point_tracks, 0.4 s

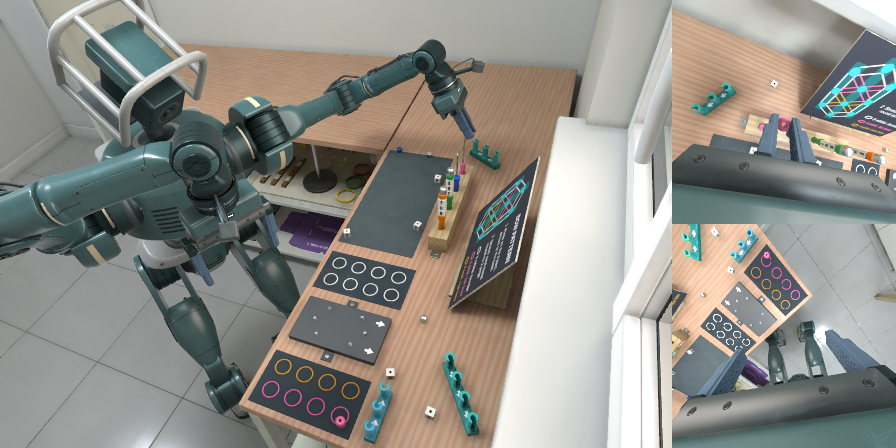R -152 53 753, 13 71 69, -80 49 -35, 110. L 329 -228 1160, 55 75 36, -36 60 -71, 16. Base. Camera 1638, -13 -71 -69
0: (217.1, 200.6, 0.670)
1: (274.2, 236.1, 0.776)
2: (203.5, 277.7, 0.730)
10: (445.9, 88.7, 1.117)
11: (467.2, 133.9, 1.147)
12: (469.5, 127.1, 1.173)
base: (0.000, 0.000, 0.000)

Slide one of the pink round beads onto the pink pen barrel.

0: (217.1, 200.4, 0.670)
1: (274.2, 236.0, 0.776)
2: (203.5, 277.6, 0.730)
10: (445.3, 84.0, 1.135)
11: (466.2, 127.8, 1.169)
12: (467.9, 124.2, 1.183)
